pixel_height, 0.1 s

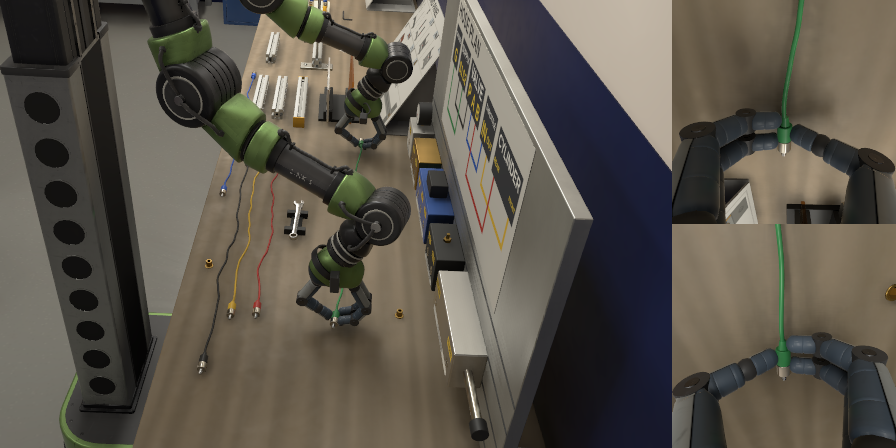R 41 809 853, 4 100 1, 100 -4 -8, 8, tips 0 -14 128, 12 11 130, -12 11 130. L 104 811 1473, 3 100 -1, -99 3 12, 8, tips 0 14 128, 12 -11 130, -12 -11 130. Base. Camera 826, 3 58 81, 100 -5 0

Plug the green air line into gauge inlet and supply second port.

R340290068501488481492t500505498i500495497m500496498 L365132057495509482492t500494497i500503498m500505498
